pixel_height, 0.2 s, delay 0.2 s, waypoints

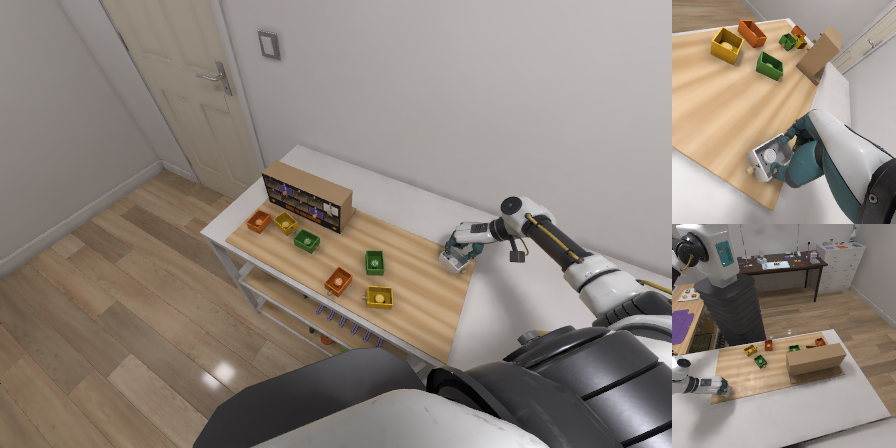R 366 683 423, 1 100 -1, -91 1 41, 19, tips 15 23 124, 15 71 125, 6 43 72, -10 41 64, -22 40 57. Base. Camera 745, 0 78 62, 100 0 0

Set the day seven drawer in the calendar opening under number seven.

R458254064503492500522t500485500i500516500m500500502r500500502l501499502 B500500500
